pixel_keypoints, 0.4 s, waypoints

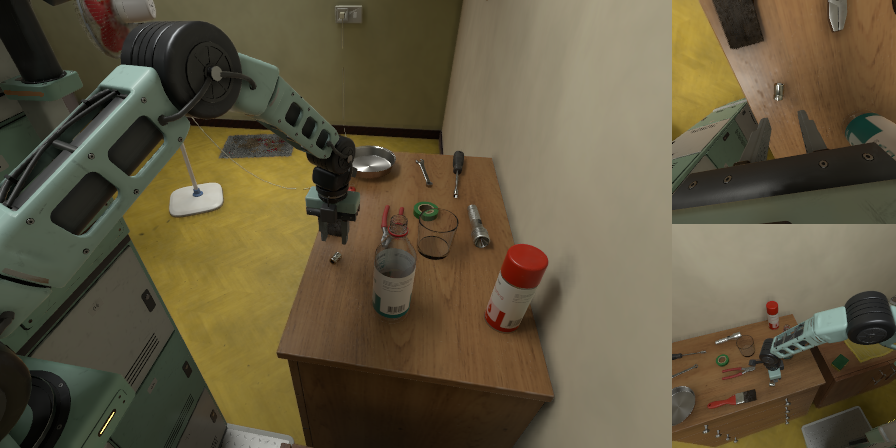R -3 30 866, 3 77 64, 96 15 -22, 39. Camera 679, -3 -77 -64

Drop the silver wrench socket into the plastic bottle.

R499469552491521554511534540
